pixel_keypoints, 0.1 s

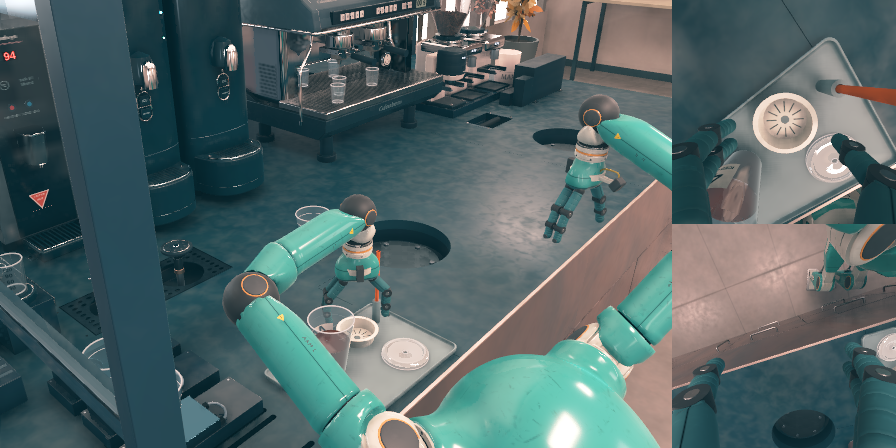R 495 1 1304, 0 89 45, -84 24 -48, 126, tips 0 -75 146, 12 74 147, -12 74 147. L 44 187 1336, 1 89 46, 99 -6 11, 104, tips 0 61 145, 12 -60 146, -12 -60 146. Base. Camera 843, 0 -89 -45

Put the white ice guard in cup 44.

R749418500 L520559501547629501493636502t500499500i500501500m500501500 B500500500
